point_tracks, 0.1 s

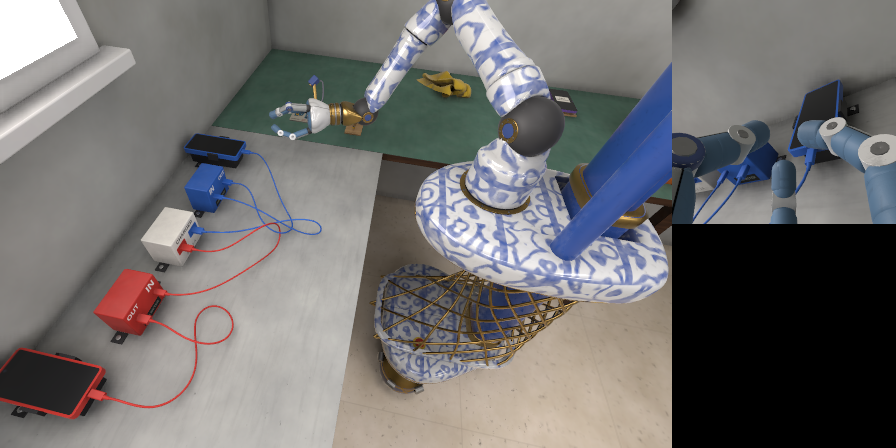R -166 -288 899, -99 11 -10, -6 25 97, 24, tips 0 -20 146, 17 10 146, -18 11 146. Base. Camera 1447, 5 -64 -76
0: (318.1, 114.5, 0.910)
1: (273.6, 113.4, 0.878)
2: (275.4, 122.5, 0.920)
3: (0.000, -0.020, 0.146)
4: (0.017, 0.010, 0.146)
5: (-0.018, 0.011, 0.146)
base: (0.000, 0.000, 0.000)

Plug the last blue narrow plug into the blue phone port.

0: (329.0, 109.3, 0.886)
1: (283.7, 108.0, 0.852)
2: (285.0, 117.4, 0.894)
4: (0.016, 0.010, 0.147)
5: (-0.018, 0.010, 0.146)
